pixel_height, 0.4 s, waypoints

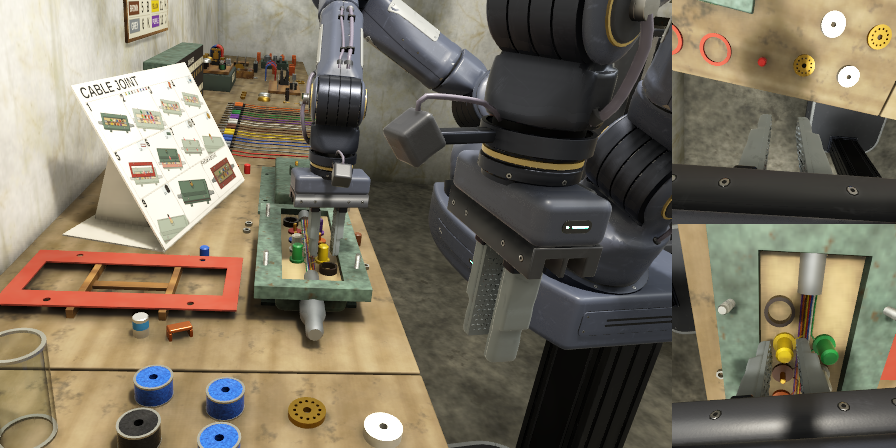R 15 353 765, 0 100 0, -97 0 -23, 23. L 133 211 336, 1 100 0, -24 0 97, 23. Base. Camera 427, 4 38 92, 100 -9 0

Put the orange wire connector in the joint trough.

R326220103500510500503 L490330216500500500500 B500500500
